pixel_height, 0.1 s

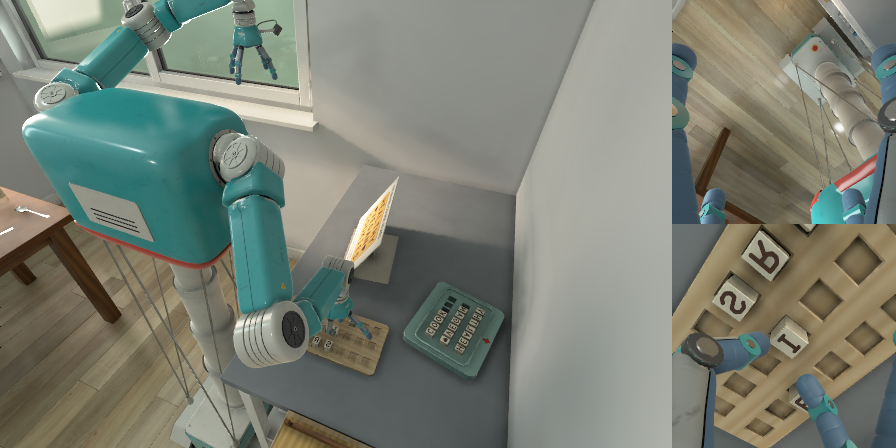R -1 838 558, -1 100 -1, 46 1 89, 29, tips 0 -21 124, 95 0 110, 0 21 123, -97 0 108. L -246 325 1072, 0 100 0, 92 0 -39, 126, tips 0 73 123, 73 0 123, 0 -73 123, -73 0 123. Base. Camera 894, 0 65 76, 100 0 0

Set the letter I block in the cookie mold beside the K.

R334326047500489501499t500500500i502500498m500500500r500500500 L252072568 B500500500
